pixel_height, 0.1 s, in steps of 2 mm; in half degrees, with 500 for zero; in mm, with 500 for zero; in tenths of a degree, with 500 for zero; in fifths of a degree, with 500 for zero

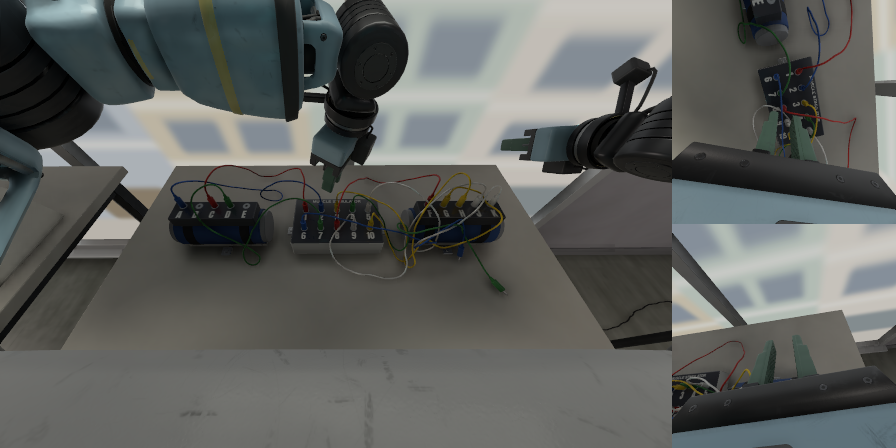R 350 261 379, -6 58 81, 100 0 8, 25. L -8 286 306, -19 98 10, 44 -1 90, 18. Base. Head 0 54. Camera 1304, 0 81 59, 100 0 0

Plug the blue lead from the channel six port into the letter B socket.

R516144521500500500500 L361190500496479487500 B500500500
